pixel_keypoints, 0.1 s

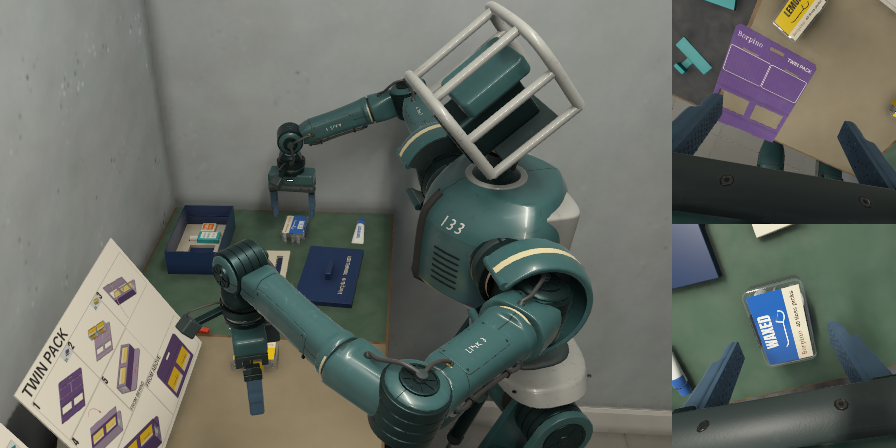R -107 -30 1900, 1 84 54, -99 -7 13, 81. L -126 233 1134, 2 84 54, -19 -53 83, 110. Base. Camera 1061, -2 -84 -54

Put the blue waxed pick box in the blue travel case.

R456424503478487503438484502 L410636500 B500500500
